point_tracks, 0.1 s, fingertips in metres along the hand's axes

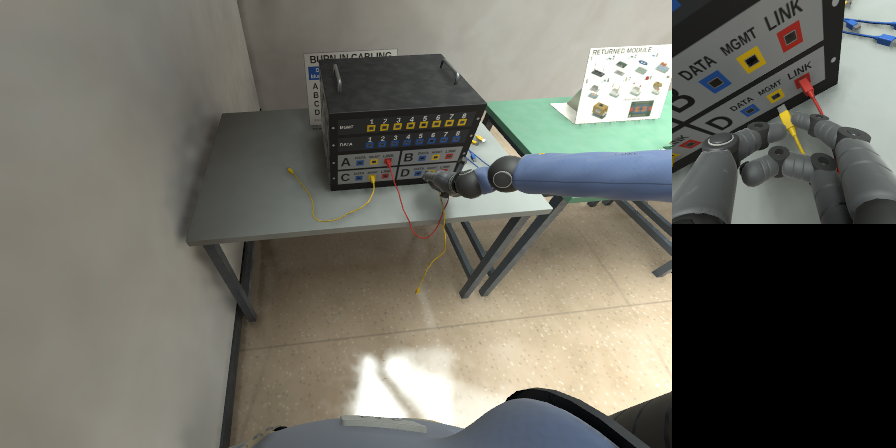R 359 -149 1037, -2 -16 99, 88 46 9, 0, tips 0 -8 169, 15 18 176, -15 -25 119. Base. Head -7 49. Camera 1562, -1 -65 -76
0: (447.9, 182.4, 0.919)
1: (431.9, 180.5, 1.036)
2: (436.6, 183.1, 1.038)
3 thumb: (0.000, -0.008, 0.169)
4 index: (0.015, 0.018, 0.176)
5 middle: (-0.015, -0.025, 0.119)
base: (0.000, 0.000, 0.000)
head: (-0.126, 0.862)

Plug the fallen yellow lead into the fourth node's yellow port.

0: (447.9, 178.7, 0.925)
1: (430.9, 178.8, 1.043)
2: (435.5, 181.4, 1.045)
3 thumb: (0.000, 0.007, 0.160)
4 index: (0.015, -0.001, 0.169)
